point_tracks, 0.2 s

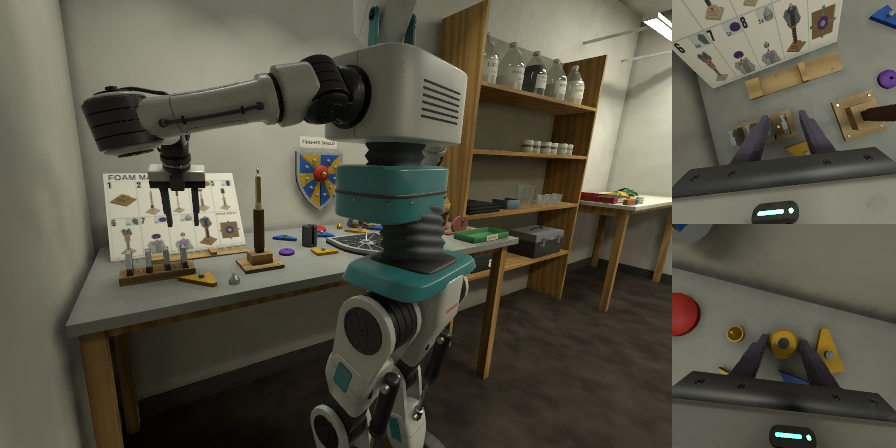R 94 -3 1552, -28 80 53, 80 -11 59, 61. L -435 -8 885, -17 82 55, 93 -5 36, 56. Base. Camera 1100, 3 -98 -21
0: (361.7, 202.4, 1.488)
1: (347.5, 223.4, 1.528)
2: (359.9, 221.6, 1.575)
10: (178.0, 182.7, 0.820)
11: (197.0, 219.6, 0.899)
12: (167.4, 220.8, 0.872)
base: (0.000, 0.000, 0.000)

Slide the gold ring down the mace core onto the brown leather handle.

0: (361.7, 202.4, 1.487)
1: (347.9, 223.3, 1.529)
2: (359.6, 221.6, 1.574)
10: (177.9, 182.6, 0.820)
11: (197.0, 219.5, 0.899)
12: (167.4, 220.7, 0.872)
